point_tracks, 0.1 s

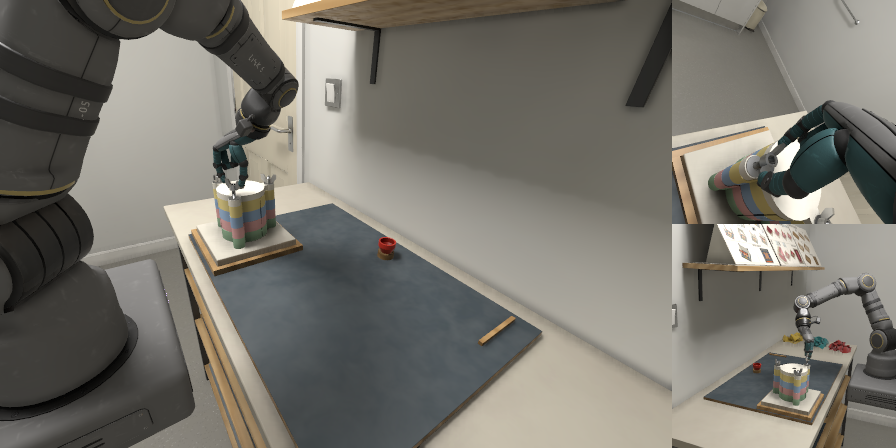R -216 -92 626, -5 89 45, -91 -23 35, 21, tips 13 16 104, 13 62 105, 5 37 53. Base. Camera 409, 5 -89 -45
0: (225.0, 118.6, 0.572)
1: (239.2, 180.8, 0.619)
2: (223.8, 177.3, 0.633)
3: (0.013, 0.016, 0.104)
4: (0.013, 0.062, 0.105)
5: (0.005, 0.037, 0.053)
base: (0.000, 0.000, 0.000)

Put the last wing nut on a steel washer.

0: (226.2, 123.2, 0.577)
1: (236.8, 183.9, 0.626)
2: (227.3, 181.6, 0.635)
3: (0.013, 0.027, 0.102)
4: (0.014, 0.052, 0.103)
